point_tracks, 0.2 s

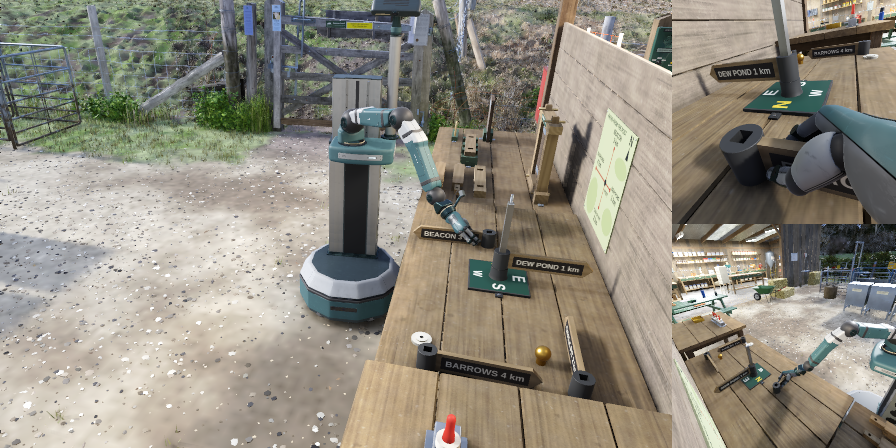R 550 59 1945, 76 64 15, -19 43 -88, 8, tips 15 37 124, 21 60 125, 4 60 124. Base. Camera 931, 1 -90 -44
0: (453.5, 218.6, 1.927)
1: (475.4, 236.5, 1.958)
2: (475.8, 239.9, 1.933)
3: (0.015, 0.037, 0.124)
4: (0.021, 0.060, 0.125)
5: (0.004, 0.060, 0.124)
base: (0.000, 0.000, 0.000)

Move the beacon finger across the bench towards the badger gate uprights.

0: (453.6, 218.3, 1.927)
1: (475.5, 236.6, 1.954)
2: (475.9, 239.0, 1.937)
3: (0.016, 0.040, 0.123)
4: (0.021, 0.059, 0.124)
